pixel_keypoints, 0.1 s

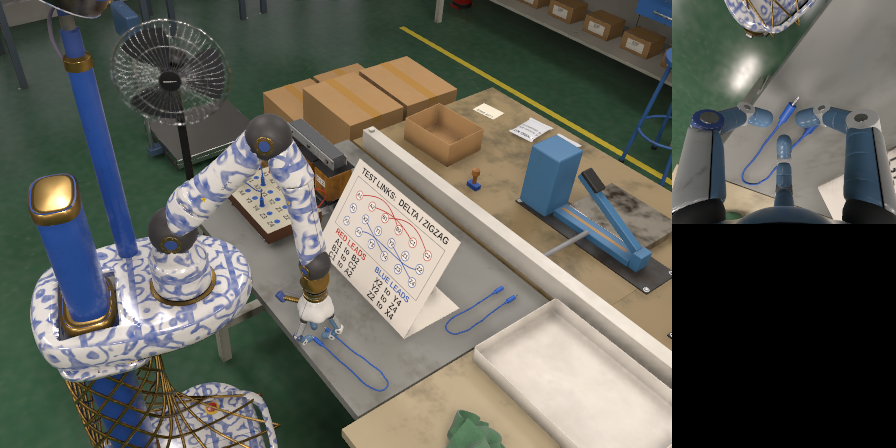R -50 282 1701, -1 76 65, 73 -44 53, 28, tips 0 -22 133, 19 11 132, -19 11 133. Base. Camera 1359, 1 -76 -65

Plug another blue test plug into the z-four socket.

R479618502471675501487658503t500500500i500500500m499500500 B500500500
